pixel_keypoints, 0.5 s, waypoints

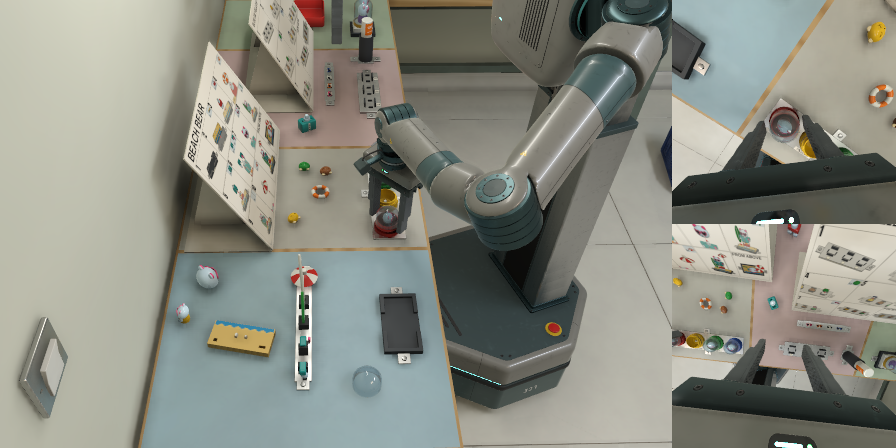R 2 -467 1569, -1 70 72, 0 -72 70, 68. L 115 -14 1439, -1 69 72, -72 -50 47, 68. Base. Camera 1061, 1 -69 -72

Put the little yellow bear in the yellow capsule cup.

R500143500500224500500197500 L556392465537442467568471466 B501502499
